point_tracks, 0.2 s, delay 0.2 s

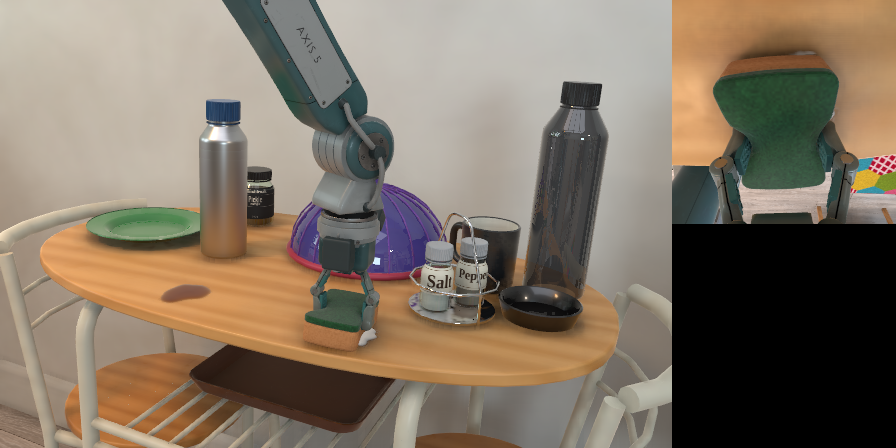R 9 109 757, -5 96 27, 95 13 -30, 46. Base. Camera 330, 5 -96 -27
0: (348.0, 216.8, 0.725)
1: (316.0, 311.3, 0.767)
2: (369.4, 321.1, 0.747)
base: (0.000, 0.000, 0.000)

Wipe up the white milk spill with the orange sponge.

0: (379.5, 220.7, 0.721)
1: (347.2, 315.8, 0.762)
2: (398.4, 325.1, 0.744)
